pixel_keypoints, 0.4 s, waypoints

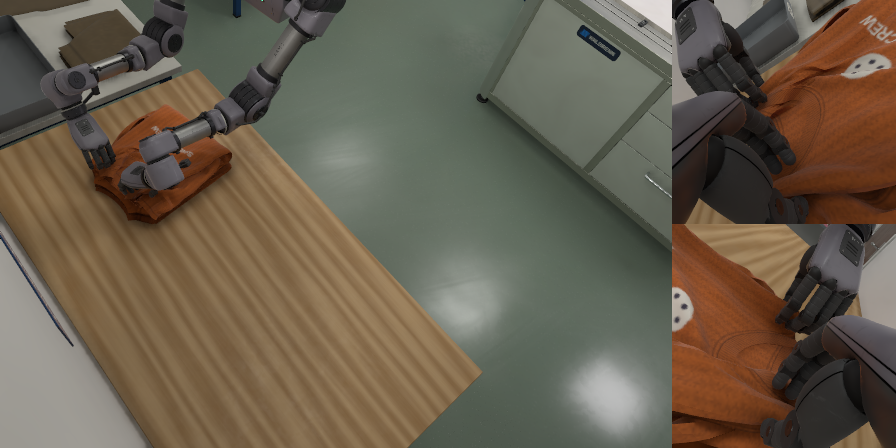R -661 -191 1495, -11 57 81, 68 64 -36, 28, tips 15 26 124, 22 69 125, 5 68 125, -13 69 121, -33 69 109. L -536 -99 1473, -22 49 84, 80 58 -13, 30, tips 15 -24 124, 22 -69 125, 5 -69 125, -13 -69 122, -33 -71 110. Base. Camera 1362, 16 -53 -84

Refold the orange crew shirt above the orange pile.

R258354501266394500273404503t500506500i500494500m500492500r500494500l502492500 L306410500315453500305442499t500496500i500508500m500508500r500508500l501507500 B500500500
